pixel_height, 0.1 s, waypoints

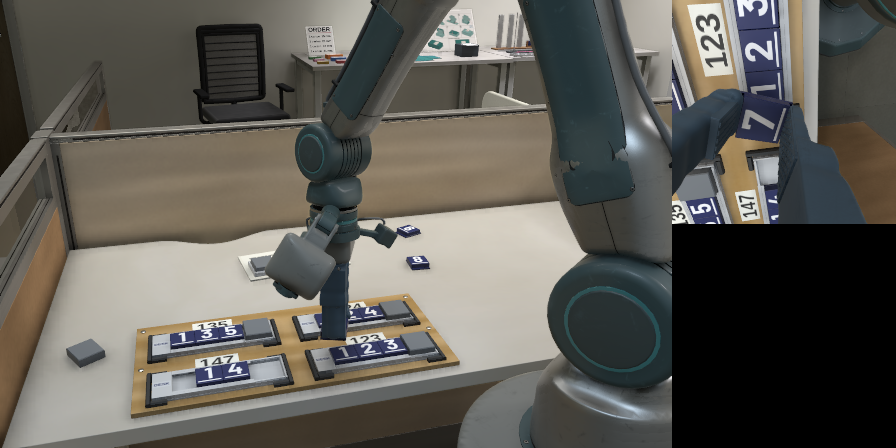R -4 458 738, 0 99 -12, -11 -12 -99, 34. Base. Camera 532, 0 38 93, 100 0 0

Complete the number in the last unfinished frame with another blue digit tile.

R284341065501469501492 B500500500
